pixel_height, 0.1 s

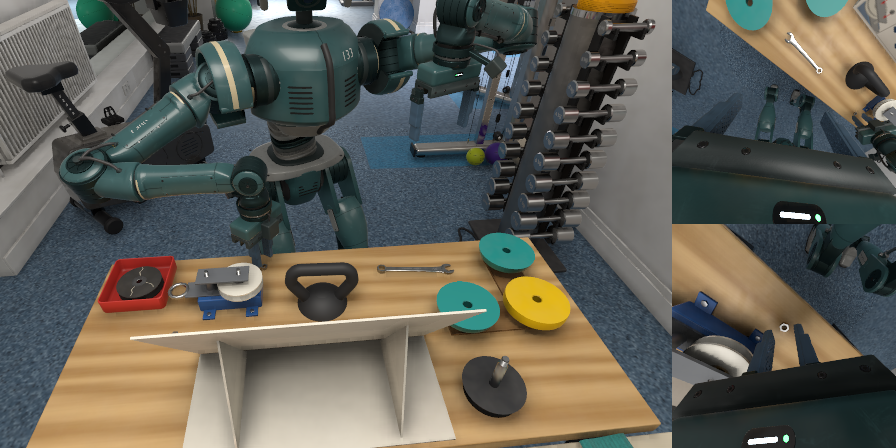R -161 618 644, 0 100 -1, 51 1 86, 28. L 201 343 720, 0 100 0, -87 0 -49, 110. Base. Camera 655, 0 63 77, 100 0 0

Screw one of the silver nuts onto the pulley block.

R262257031500500499497 B500500500
